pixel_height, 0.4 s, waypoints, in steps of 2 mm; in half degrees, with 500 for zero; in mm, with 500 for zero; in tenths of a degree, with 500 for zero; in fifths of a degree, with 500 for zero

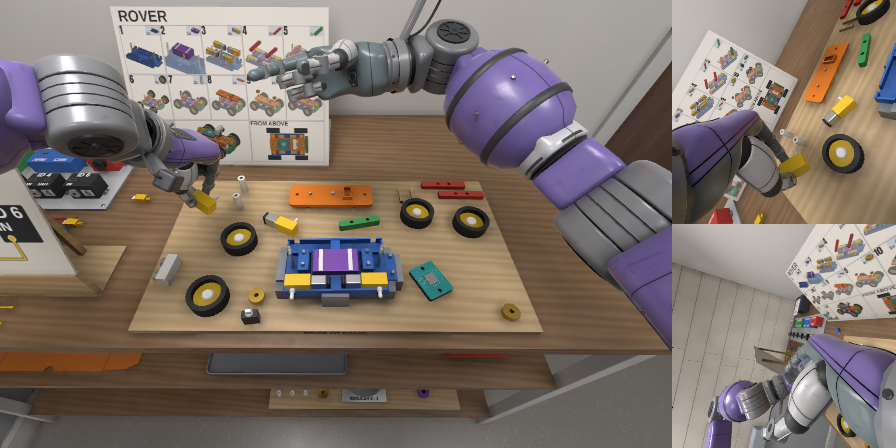R -63 160 363, -67 -20 -72, -73 35 58, 52, tips 15 1 124, 15 92 125, 7 44 75, -10 41 66. L -218 348 353, -28 96 4, -43 -8 -90, 5, tips 15 -32 124, 16 -59 126, 7 -44 64, -10 -42 56. Base. Head 0 50. Camera 1253, 0 77 64, 100 0 0

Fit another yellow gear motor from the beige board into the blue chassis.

R280070547500500500499t500500500i500499500m500500500r500500499 L197183466507531515495t504473490i505527487m500499498r500500500 B500500500
